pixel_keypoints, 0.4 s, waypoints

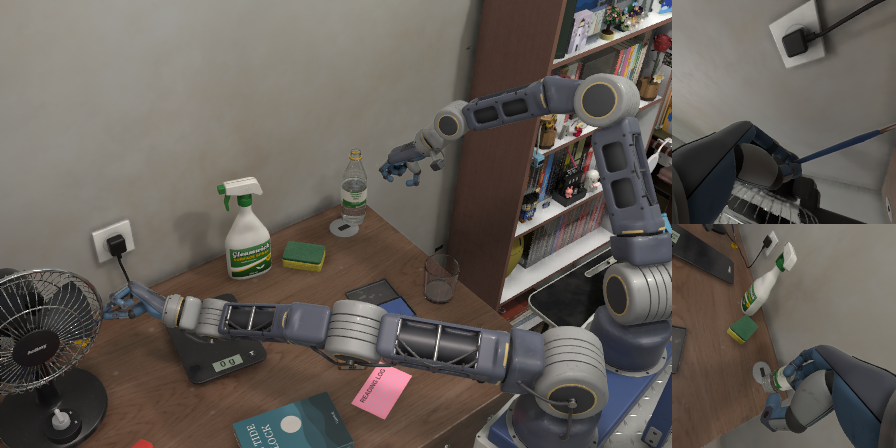R 147 -93 1766, -2 77 64, -94 -23 25, 17, tips 14 19 91, 14 60 91, 5 36 62, -8 34 55. L -449 170 1497, -91 41 -9, 41 91 0, 0, tips 13 -31 104, 14 -43 105, 5 -38 53, -8 -37 47. Camera 1263, 2 -77 -64

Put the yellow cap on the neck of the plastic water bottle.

R566374500571441500554436501i500500500m500500500r500500500 L328597505t504482493i503517492m500500500r500500500
